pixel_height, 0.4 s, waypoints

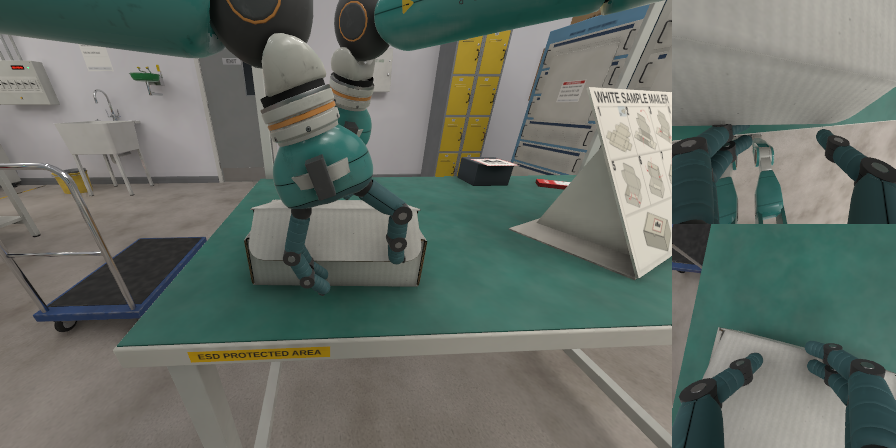R -14 132 425, -21 93 31, 95 12 28, 47, tips 0 -32 145, 12 31 147, -12 34 146. L 23 160 229, 32 95 5, 94 -32 5, 71, tips 0 45 145, 12 -45 147, -12 -43 147. Base. Head 0 26. Camera 239, 0 43 90, 100 0 0

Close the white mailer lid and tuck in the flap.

R327193097497501501499t500500500i500500500m500499502 L356259081501502500497t500500500i500506500m500499500 B500500500
